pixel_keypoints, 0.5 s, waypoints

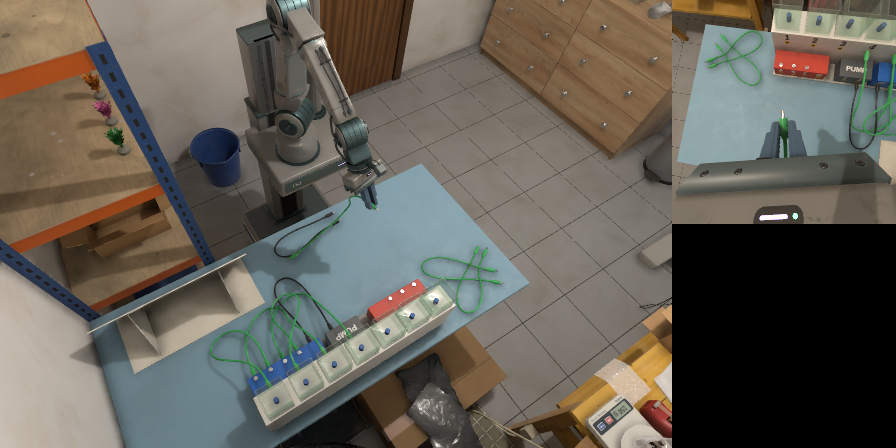R 100 -60 1183, 27 74 62, -71 58 -39, 11. Base. Camera 1266, 2 -53 -84

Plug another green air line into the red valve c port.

R524415500537463498531469502 B500500500
